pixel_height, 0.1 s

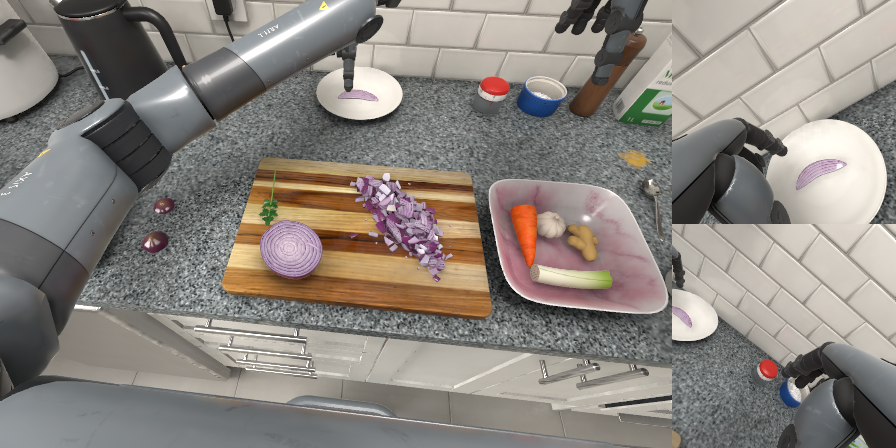R 317 224 416, 0 100 0, 10 0 99, 96, tips 17 -13 122, 29 106 124, 6 107 125, -18 107 121. L 23 371 612, 8 100 -3, 1 -3 -100, 66, tips 17 9 123, 29 -103 124, 6 -44 74, -13 -40 66. Camera 488, 0 84 55, 100 0 0

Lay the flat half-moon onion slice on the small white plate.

R586045264 L344067126499500500504t500503500i500498500m500500500r500500500
